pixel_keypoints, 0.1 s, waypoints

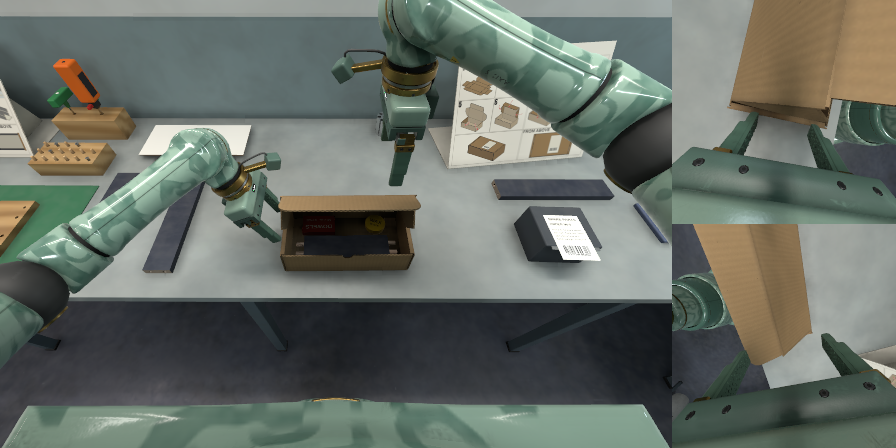R 93 -115 480, 0 58 81, -2 -81 58, 100. L -128 -5 617, 42 52 74, 1 82 -58, 69. Base. Head 0 55. Camera 605, 0 -57 -82

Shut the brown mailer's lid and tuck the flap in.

R530288532526428530522357524 L402444499437522499442471499 B500500500 E496499
